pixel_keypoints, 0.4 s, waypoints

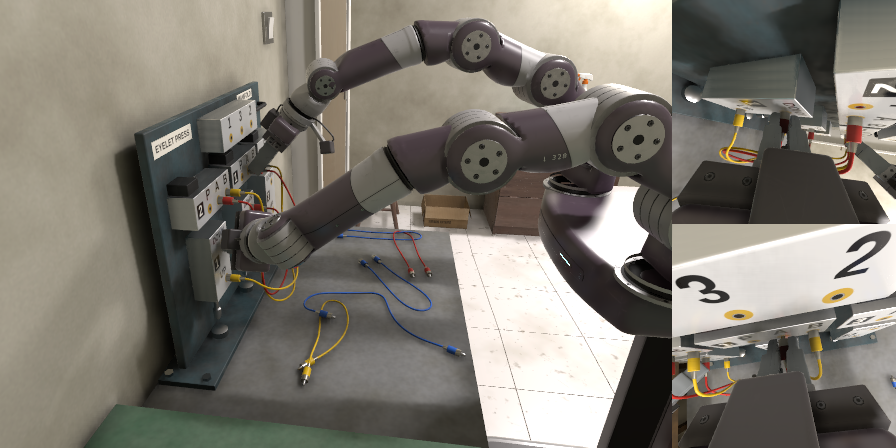R -161 -121 940, -62 67 41, 15 -41 90, 12. L -186 33 815, -53 5 85, 6 -99 9, 12. Base. Camera 592, 0 -91 -42

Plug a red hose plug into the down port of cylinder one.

R455348502418418494425408509 L422525501397506501394546499 B501500500
